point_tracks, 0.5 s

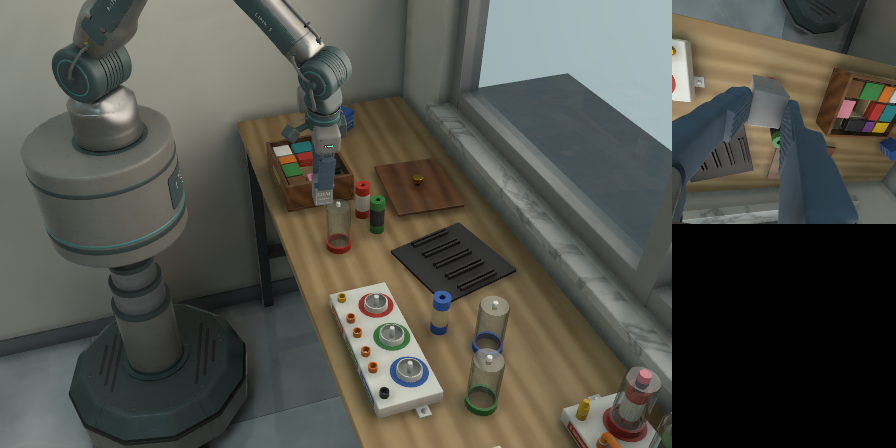R -31 -111 1384, -5 65 76, -20 -75 63, 34. Base. Camera 1000, -1 -79 -62
0: (321.8, 126.2, 1.293)
1: (322.5, 179.1, 1.368)
2: (317.6, 161.0, 1.401)
base: (0.000, 0.000, 0.000)

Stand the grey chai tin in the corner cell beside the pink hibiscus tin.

0: (325.0, 100.2, 1.377)
1: (326.6, 149.5, 1.455)
2: (334.8, 136.5, 1.480)
